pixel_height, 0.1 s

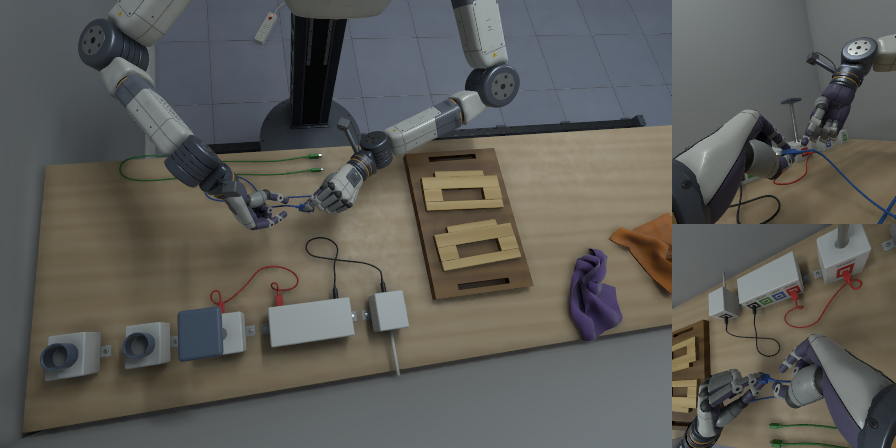R -22 772 272, 81 49 32, -9 64 -76, 8, tips 15 31 124, 16 63 126, 6 44 74, -10 40 66, -22 39 60. L 36 788 285, -75 47 -47, 8 76 64, 0, tips 15 -37 124, 16 -55 125, 7 -45 63, -10 -43 55, -22 -42 50. Base. Camera 907, 12 95 29, 99 -13 0

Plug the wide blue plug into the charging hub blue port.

R283207133500501498501t500500500i500501500m500500500r500500500l501500500 L307205120500500500500t503484495i503516494m500501500r500501500l501500500 B500500500
